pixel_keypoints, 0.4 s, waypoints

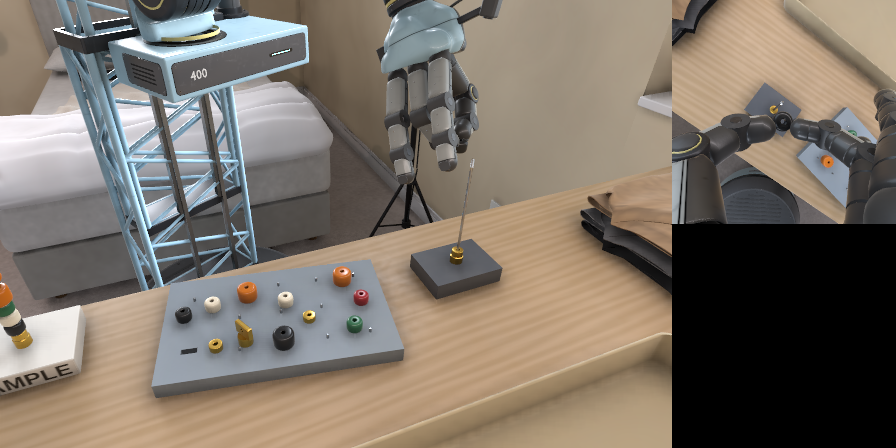R 159 -107 600, 36 92 17, -59 37 -72, 13, tips 0 -20 158, 30 100 174, 0 16 161, -30 95 177. Camera 466, -2 -83 -56

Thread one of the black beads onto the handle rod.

R602248484635381478629386494t500506497i500500500m500493496r500500500
